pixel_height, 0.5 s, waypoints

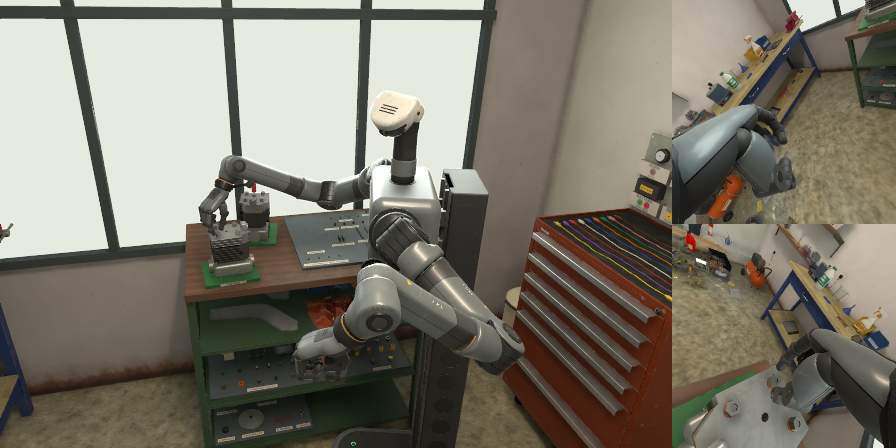R -393 758 1547, 0 100 1, -63 1 -78, 13, tips 16 26 123, 25 67 125, 6 43 74, -13 40 66. L -19 672 739, 0 100 0, 97 0 -26, 10, tips 18 -28 107, 26 -65 109, 6 -44 75, -13 -40 67. Camera 957, 1 43 90, 100 -2 0

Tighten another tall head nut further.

R215230190500497500501t500500500i500501499m500500500r500500500 L319377284500500500501t500500500i500500500m500500500r500500500
